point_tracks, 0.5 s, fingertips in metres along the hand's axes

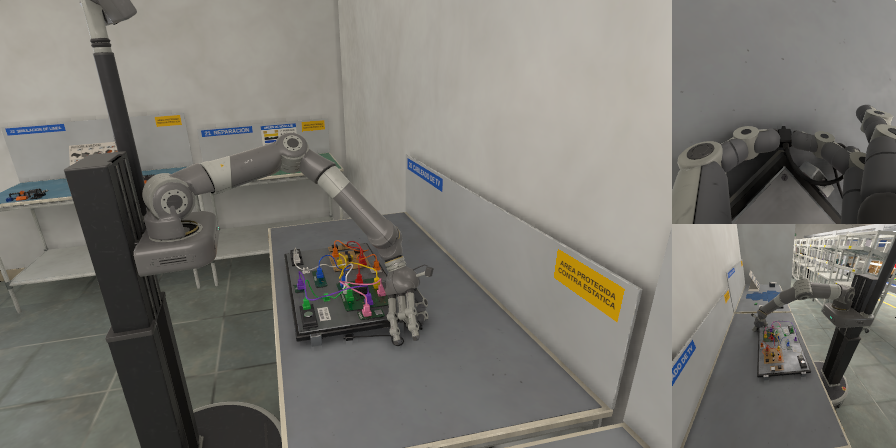R 242 295 1207, 35 93 -12, -56 11 -82, 11, tips 0 -17 157, 30 96 176, 0 18 160, -30 95 176. Base. Camera 739, -6 -93 -36
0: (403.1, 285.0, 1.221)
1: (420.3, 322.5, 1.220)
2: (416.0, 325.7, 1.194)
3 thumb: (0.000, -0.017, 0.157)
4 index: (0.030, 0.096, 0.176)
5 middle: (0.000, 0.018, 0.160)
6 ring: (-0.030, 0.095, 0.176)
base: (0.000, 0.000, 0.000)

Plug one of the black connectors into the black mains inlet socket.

0: (393.9, 289.8, 1.242)
1: (419.7, 322.8, 1.216)
2: (417.0, 324.9, 1.199)
3 thumb: (0.000, -0.012, 0.155)
5 middle: (0.000, 0.009, 0.156)
